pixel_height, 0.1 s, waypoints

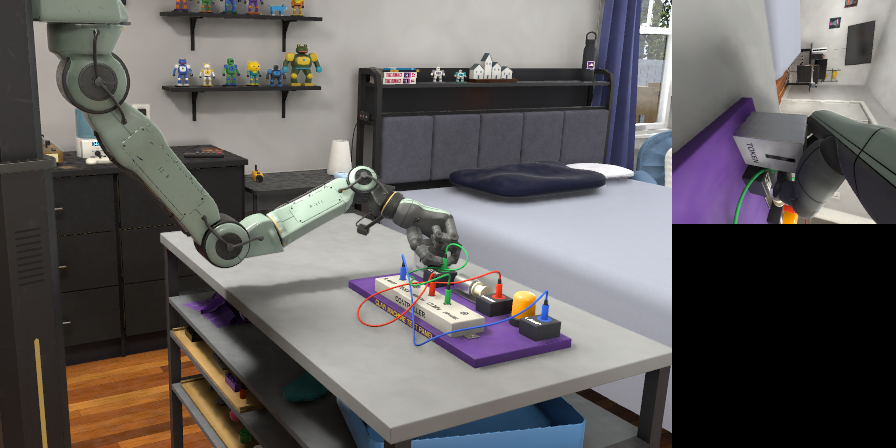R 252 474 1542, 35 63 -69, 91 -5 42, 0, tips 21 43 128, 25 67 132, 8 55 75, -14 51 68. Base. Camera 536, 1 24 97, 100 -2 0

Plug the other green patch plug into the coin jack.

R446262065498501502501t504519490i503481487m500500500r500500500 B500500500
